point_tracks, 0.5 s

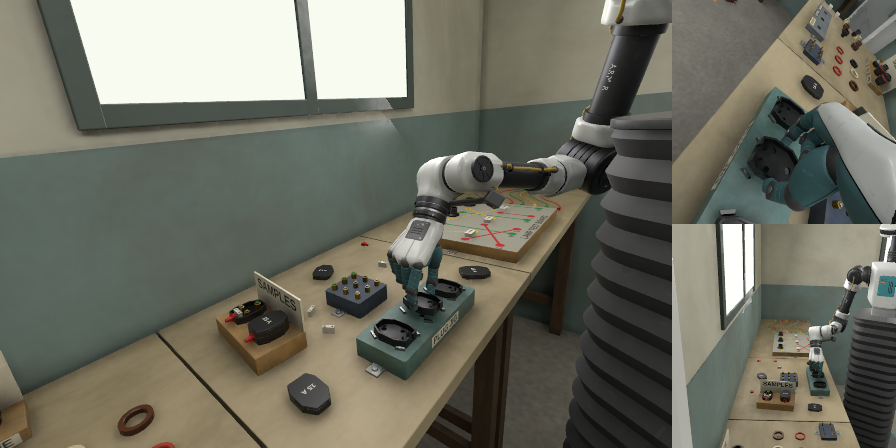R 153 131 579, 9 95 30, -68 28 -68, 27, tips 17 18 124, 15 75 125, 7 45 63, -10 43 56, -22 42 51. Base. Camera 375, -9 -95 -30
0: (419.8, 233.2, 0.543)
1: (427.0, 290.5, 0.595)
2: (413.7, 301.9, 0.563)
3: (0.017, 0.018, 0.124)
4: (0.015, 0.075, 0.125)
5: (0.007, 0.045, 0.063)
6: (-0.010, 0.043, 0.056)
7: (-0.022, 0.042, 0.051)
base: (0.000, 0.000, 0.000)

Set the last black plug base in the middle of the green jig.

0: (418.7, 235.6, 0.545)
1: (423.8, 294.3, 0.592)
2: (415.2, 302.2, 0.570)
3: (0.017, 0.038, 0.120)
4: (0.018, 0.055, 0.121)
6: (-0.011, 0.042, 0.056)
7: (-0.021, 0.041, 0.051)
